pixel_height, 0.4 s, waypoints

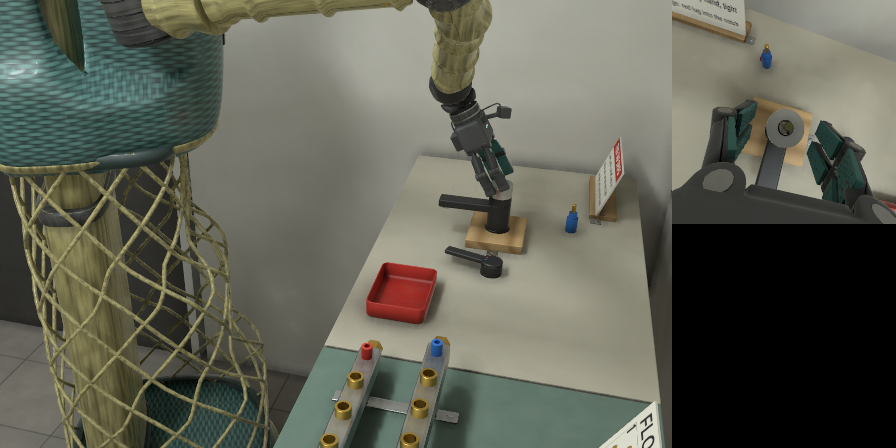R 345 705 1529, 48 87 -14, -28 -1 -96, 76. Base. Camera 842, 0 47 88, 100 0 0

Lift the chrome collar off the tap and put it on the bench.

R499182128501500500500 B500500500
